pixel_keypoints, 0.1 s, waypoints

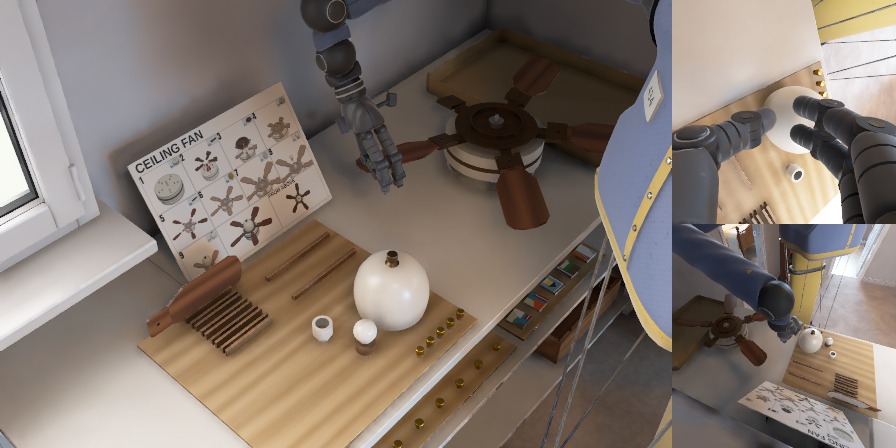R 101 -88 1564, 38 89 26, 30 15 -94, 14, tips 0 -19 176, 15 18 178, -15 17 178. Base. Camera 1996, -3 -75 -66

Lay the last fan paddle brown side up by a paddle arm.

R507365485525443492533448489t500499500i500500500m500499500 B500500500
